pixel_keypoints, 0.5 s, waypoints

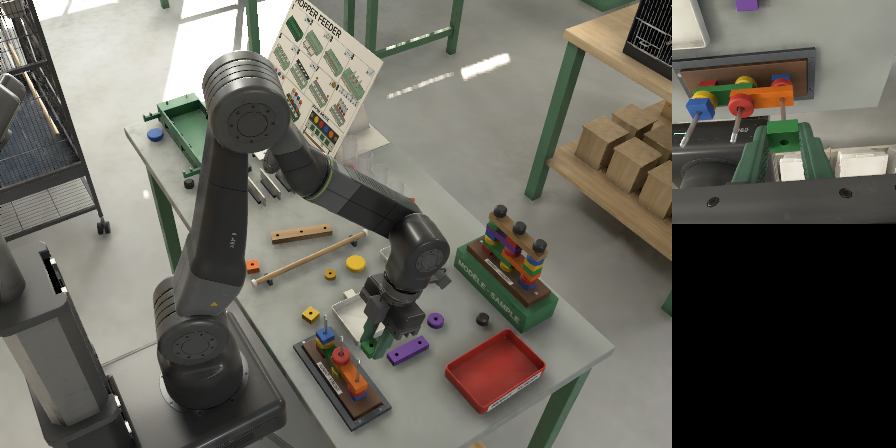R 65 211 1177, -30 79 54, 53 61 -59, 26. Base. Camera 1143, 1 -70 -71

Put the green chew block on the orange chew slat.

R548616497520683491527696504 B500500500
